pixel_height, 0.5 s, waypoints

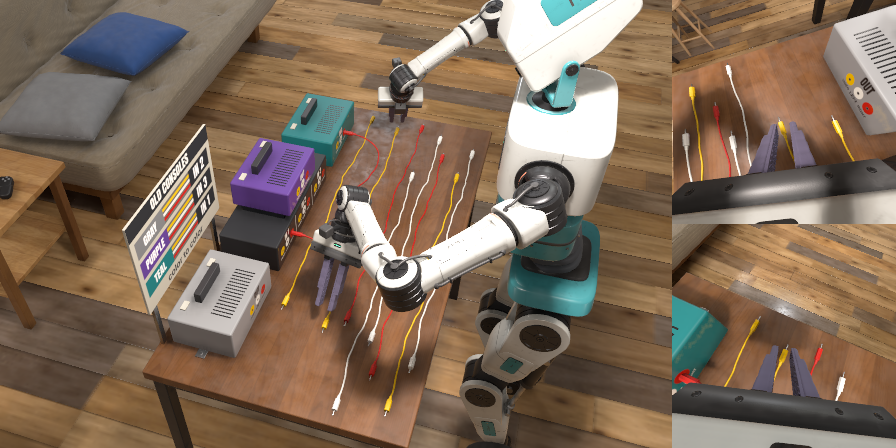R 181 1278 1782, 1 86 50, 100 0 -2, 22. L -31 1277 1045, -25 86 -44, -88 -1 48, 22. Base. Camera 1343, 0 70 72, 100 1 0

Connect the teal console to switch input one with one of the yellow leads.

R397119056500528500501 L327305057500477500500 B500500500
